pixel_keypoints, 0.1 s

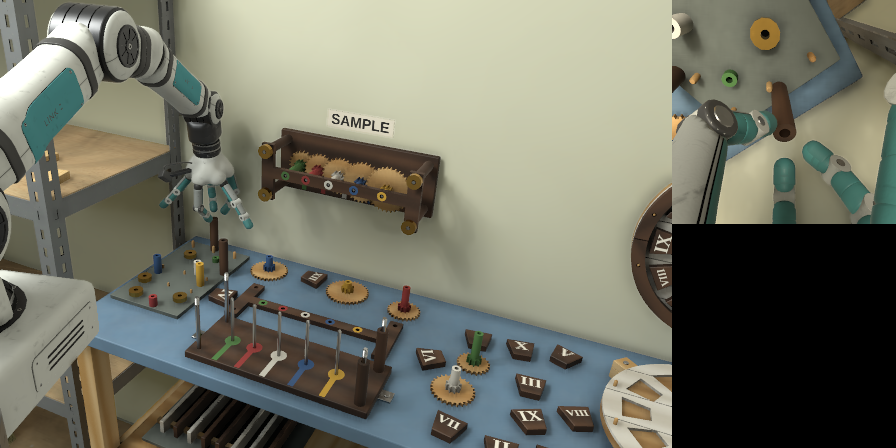R -279 -29 1376, -1 84 54, 39 -49 78, 30, tips 0 -23 146, 111 -36 131, 14 19 147, -13 19 146, -113 -37 129. Base. Camera 688, 6 -90 -43

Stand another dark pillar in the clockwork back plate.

R372416502371495500384476504t500500500i502499498m500500500r500500500l501500500 B500500500
